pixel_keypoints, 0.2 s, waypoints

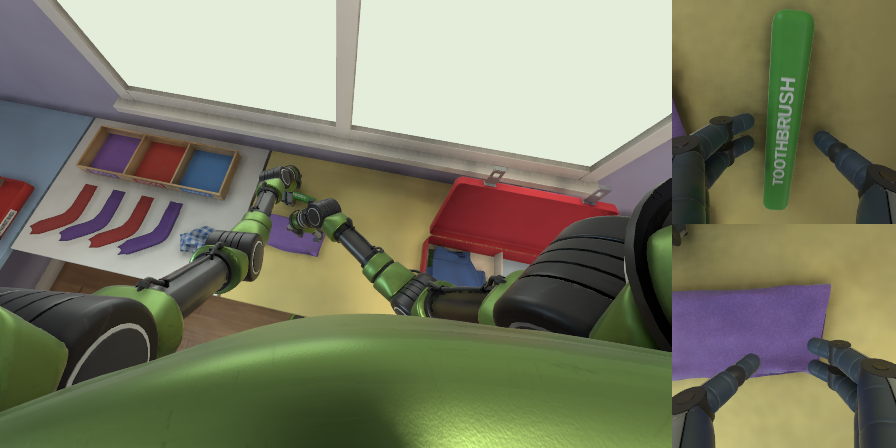R -102 37 985, 0 36 93, 98 20 -8, 44, tips 0 -31 145, 12 30 147, -12 30 146. L -162 -117 1096, 0 36 93, 35 -88 34, 55, tips 0 37 145, 12 -36 146, -12 -36 146. Base. Head -6 69. Camera 1001, 0 -36 -93

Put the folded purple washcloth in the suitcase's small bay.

R466496500461512500480517500t500500500i500500500m500500500 L453430499460446495455462503t500486500i500514500m500514500 B500500500 E501500
